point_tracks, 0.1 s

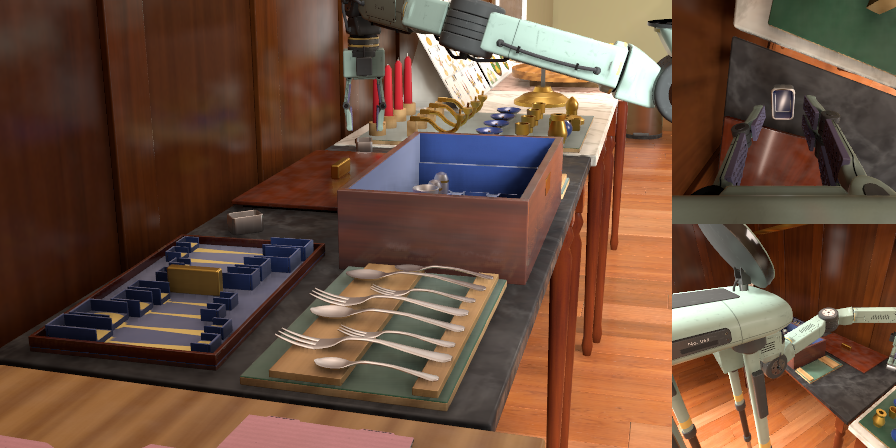R 59 -213 1979, 2 96 27, 100 -2 -2, 48. Base. Camera 1197, -2 -96 -28
0: (362.7, 61.8, 1.946)
1: (347.1, 120.5, 1.979)
2: (380.1, 119.8, 1.978)
base: (0.000, 0.000, 0.000)

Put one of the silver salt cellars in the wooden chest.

0: (362.2, 62.8, 1.945)
1: (346.5, 121.5, 1.979)
2: (379.5, 120.9, 1.978)
